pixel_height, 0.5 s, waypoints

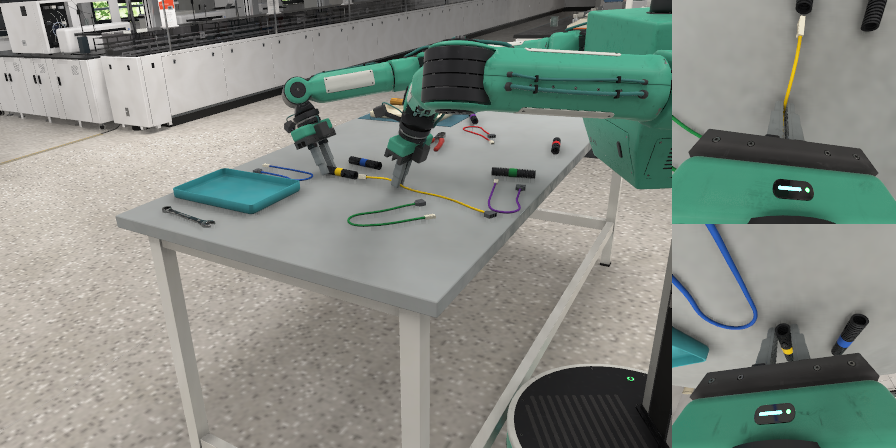R -48 451 1435, 33 90 -27, 63 0 77, 20. L 118 444 1286, -26 93 25, 67 -1 74, 4. Base. Camera 466, -2 39 92, 100 6 0

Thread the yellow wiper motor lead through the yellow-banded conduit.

R327167016500500500480 L395179022500500500496 B500500500
